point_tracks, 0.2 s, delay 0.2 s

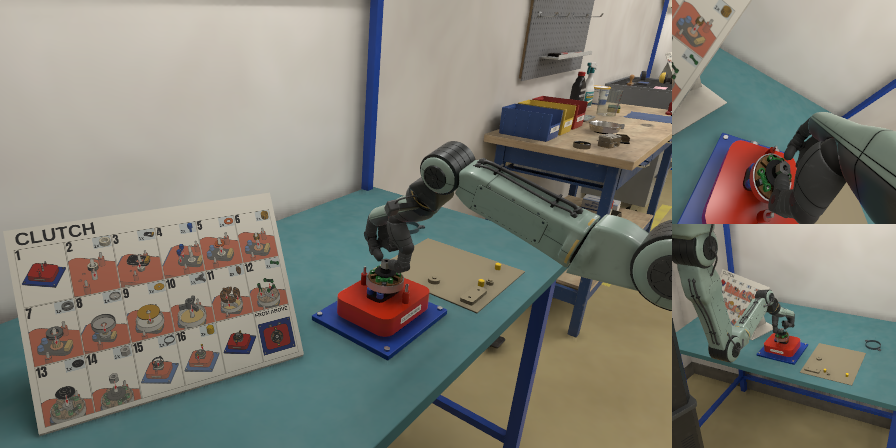R 99 81 1008, -2 92 39, -48 -35 80, 14, tips 22 33 128, 23 79 131, 8 53 85, -13 49 75. Base. Camera 587, 3 -92 -39
0: (389.7, 207.1, 0.961)
1: (390.7, 267.9, 0.994)
2: (381.1, 260.7, 1.021)
3: (0.022, 0.033, 0.128)
4: (0.023, 0.079, 0.131)
5: (0.008, 0.053, 0.085)
6: (-0.013, 0.049, 0.075)
base: (0.000, 0.000, 0.000)

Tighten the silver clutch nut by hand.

0: (388.9, 207.5, 0.962)
1: (392.4, 266.9, 1.001)
2: (377.9, 262.3, 1.017)
3: (0.022, 0.034, 0.128)
4: (0.023, 0.079, 0.130)
5: (0.008, 0.053, 0.089)
6: (-0.013, 0.049, 0.078)
